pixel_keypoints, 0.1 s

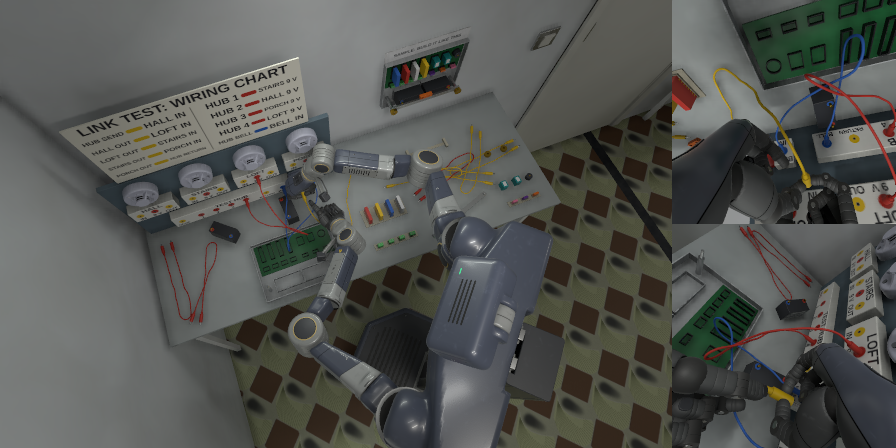R -109 -97 1423, 16 22 96, -96 28 10, 0, tips 18 36 105, 19 57 108, 7 45 63, -10 43 56, -22 42 51. L -73 -62 1395, -65 -70 30, -24 -19 -95, 16, tips 15 -25 125, 15 -68 126, 6 -43 74, -10 -40 66, -22 -39 60. Base. Camera 1474, -3 -36 -93

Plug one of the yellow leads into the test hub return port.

R458439500t501510496i503486490m500499500r500500500l501499501 L496507504470468500474473507t500500500i500500500m500500500r500500500l500500500 B500500500
